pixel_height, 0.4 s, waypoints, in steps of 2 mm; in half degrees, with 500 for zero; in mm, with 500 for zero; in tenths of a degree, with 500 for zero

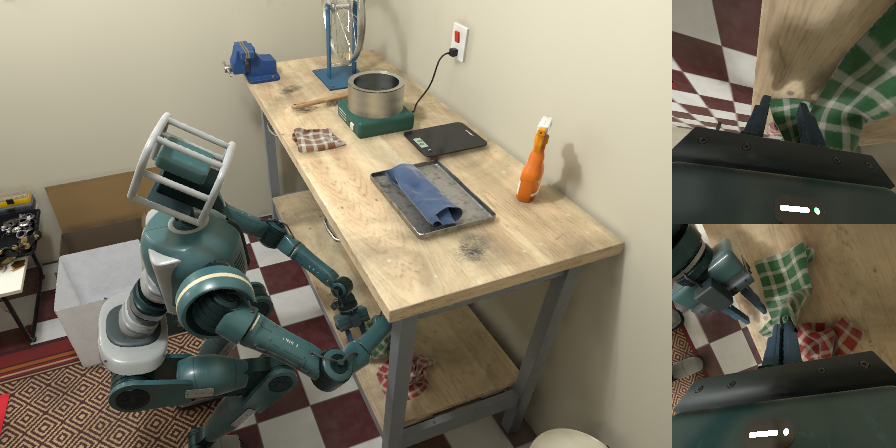R 147 1252 1063, -8 90 43, 99 1 17, 3. L 66 1362 1100, 28 84 -46, 89 -5 45, 38. Base. Camera 1647, -1 61 79, 100 1 0

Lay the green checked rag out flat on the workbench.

R385330197500500500501 L363354140496470497500
